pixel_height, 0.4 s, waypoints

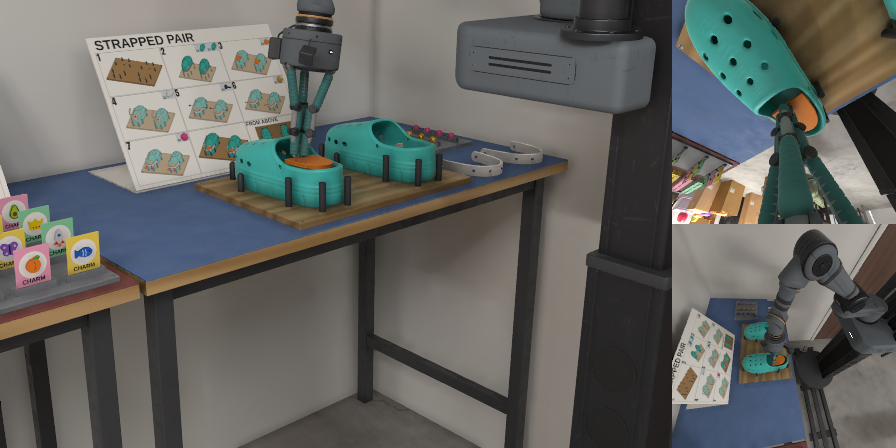R -63 349 1437, -13 98 -12, 74 18 65, 4. Base. Camera 449, 0 32 95, 100 0 0

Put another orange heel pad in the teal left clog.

R299166068500500501496 B500500500
